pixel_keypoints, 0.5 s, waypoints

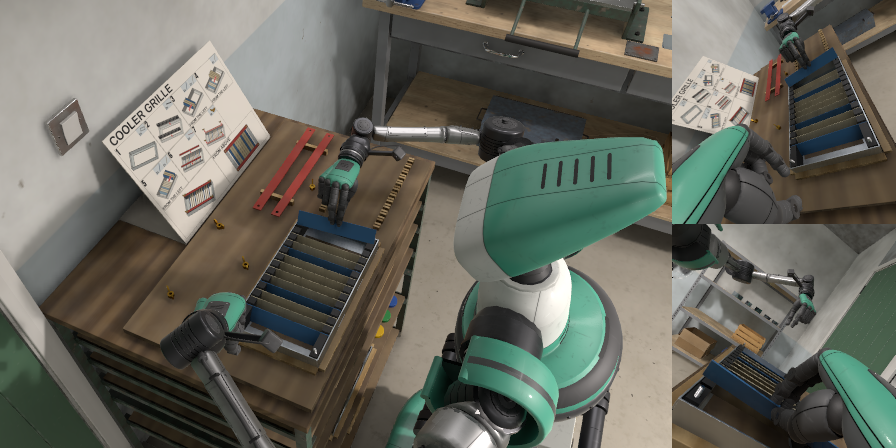R 3 -11 1324, -20 96 17, -30 10 -95, 0, tips 15 42 124, 23 54 125, 7 53 125, -10 42 56, -22 42 51. L -166 192 998, 1 62 79, -8 79 -61, 12, tips 15 -28 124, 15 -66 126, 7 -44 74, -10 -40 66, -21 -39 60. Base. Camera 1080, 1 -66 -75

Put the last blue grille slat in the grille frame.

R510419496501496501498498501t502517493i499493497m499491496r500500500l501499501 L391613500400683498403653502t500500500i500500500m500500500r500500500l500500500 B500500500
